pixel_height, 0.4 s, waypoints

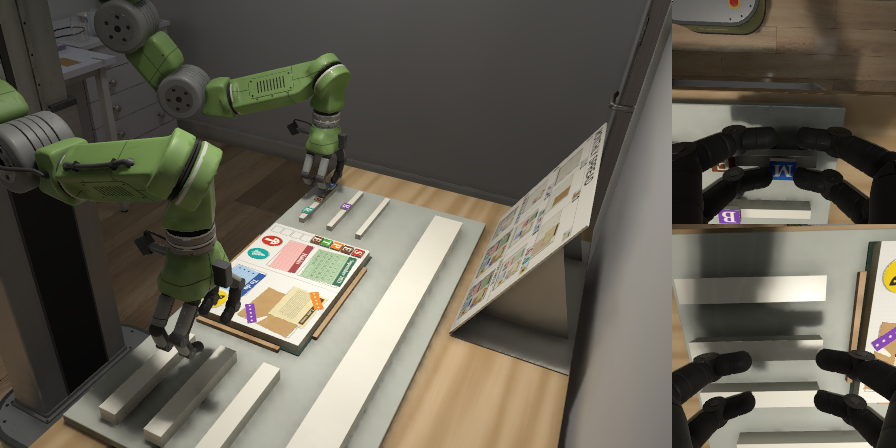R -160 553 584, 0 100 0, 43 0 91, 47, tips 18 -31 131, 18 32 131, -18 32 130, -18 -31 131. L 0 621 1154, 0 100 0, 42 0 91, 12, tips 19 15 129, 18 -12 128, -18 -16 131, -18 16 130. Base. Camera 657, 2 53 85, 100 -5 0

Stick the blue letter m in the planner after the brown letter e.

R200333104500500500501t500500499i500500500m500500500r500500500 L318183060500500500499t500500500i500500500m500505498r500495497 B500500500
